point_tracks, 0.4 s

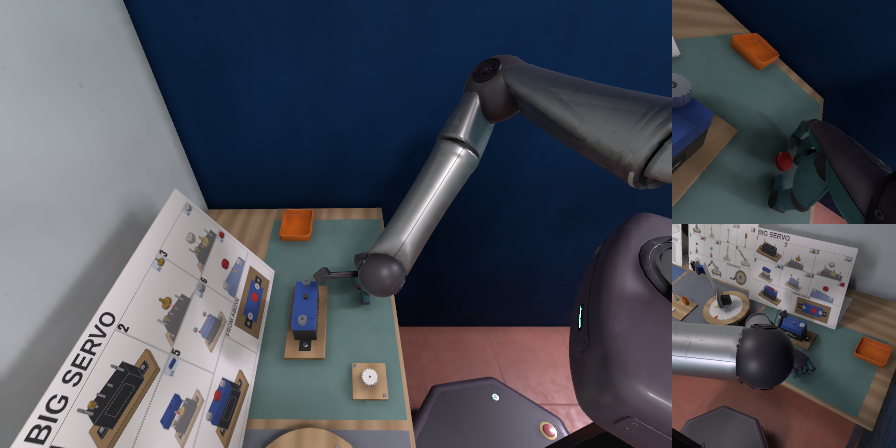R 64 151 741, 3 71 70, -2 -70 71, 25, tips 16 19 106, 16 75 107, 7 43 71, -10 41 61, -22 41 55. Base. Camera 616, -3 -73 -69
0: (363.4, 253.8, 0.657)
1: (362.4, 294.0, 0.725)
2: (360.9, 278.0, 0.757)
3: (0.016, 0.019, 0.106)
4: (0.016, 0.075, 0.107)
5: (0.007, 0.043, 0.071)
6: (-0.010, 0.041, 0.061)
7: (-0.022, 0.041, 0.055)
base: (0.000, 0.000, 0.000)

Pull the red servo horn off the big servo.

0: (363.5, 245.1, 0.637)
1: (362.5, 287.0, 0.706)
2: (360.9, 271.3, 0.737)
3: (0.017, 0.020, 0.106)
4: (0.016, 0.073, 0.107)
5: (0.007, 0.044, 0.074)
6: (-0.010, 0.039, 0.065)
7: (-0.021, 0.038, 0.058)
